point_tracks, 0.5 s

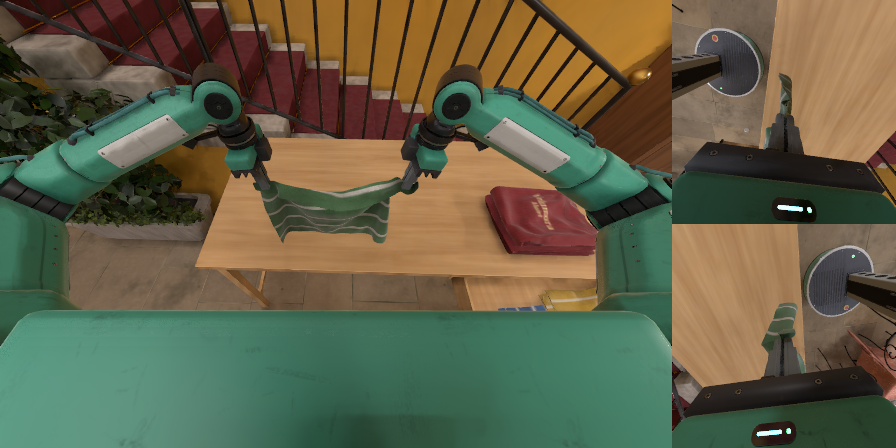R 171 -100 543, -14 54 83, 0 84 -54, 3. L -172 -99 540, 10 54 84, 1 -84 54, 2. Base. Head 0 57. Camera 1607, 0 -54 -84
0: (430.1, 139.8, 0.443)
1: (404.9, 178.3, 0.549)
2: (406.5, 185.2, 0.537)
10: (241.1, 139.5, 0.439)
11: (264.6, 178.3, 0.546)
12: (262.9, 185.3, 0.534)
base: (0.000, 0.000, 0.000)
head: (0.001, 1.001)

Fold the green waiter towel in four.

0: (431.1, 139.8, 0.442)
1: (405.7, 178.7, 0.547)
2: (407.2, 185.1, 0.536)
10: (241.2, 139.7, 0.437)
11: (264.7, 178.6, 0.544)
12: (263.1, 185.5, 0.532)
head: (0.002, 0.999)
